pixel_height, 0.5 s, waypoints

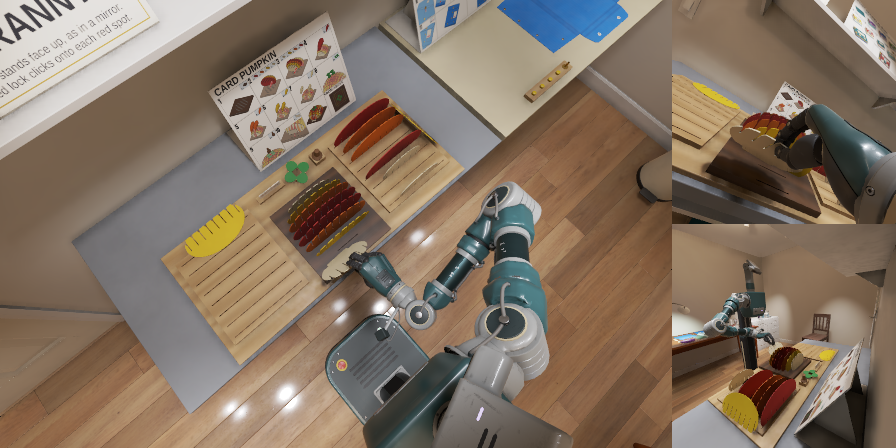R 58 952 166, -48 76 44, -49 -65 58, 0, tips 15 40 124, 23 53 125, 7 52 125, -10 43 56, -22 41 51. Base. Camera 1082, 1 96 28, 100 -1 0

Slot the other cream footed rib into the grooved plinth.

R367251121503500503500t501513495i499494498m498494497r500500500l501499501
